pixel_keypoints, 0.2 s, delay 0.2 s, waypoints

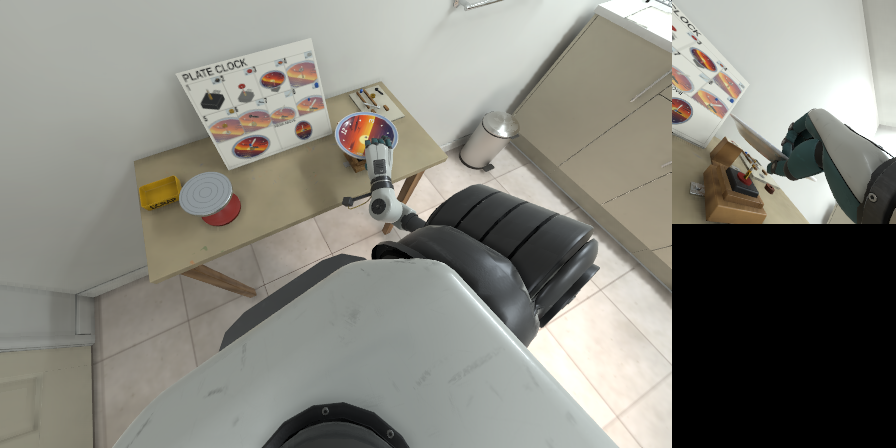R 104 -242 712, -3 -61 79, -11 -78 -61, 1, tips 18 20 127, 21 36 92, 7 35 101, -10 37 105, -28 77 109. Base. Head -35 65. Camera 1505, 0 -42 -91

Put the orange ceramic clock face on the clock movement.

R535417527529398523529388523t503538491i500494496m502493490l500499500 B500500500 E501500
